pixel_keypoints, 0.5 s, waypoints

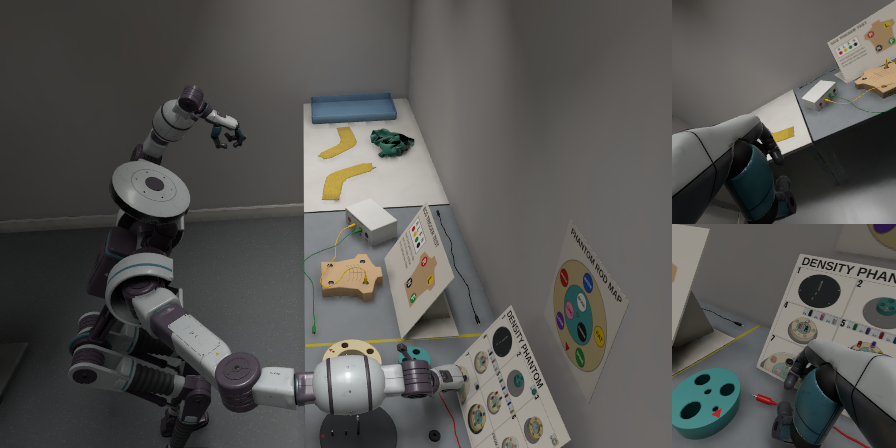R 300 476 1553, -3 56 83, 97 -18 15, 10, tips 24 37 133, 26 79 136, 9 55 93. L -436 -315 2201, 4 81 59, -97 17 -18, 9, tips 24 -37 133, 26 -79 135, 8 -54 93. Base. Camera 1357, -3 -81 -59

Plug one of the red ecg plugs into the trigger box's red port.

R608735532592744536604741536t500500500i500500500m500500499 L390345500 B500500500
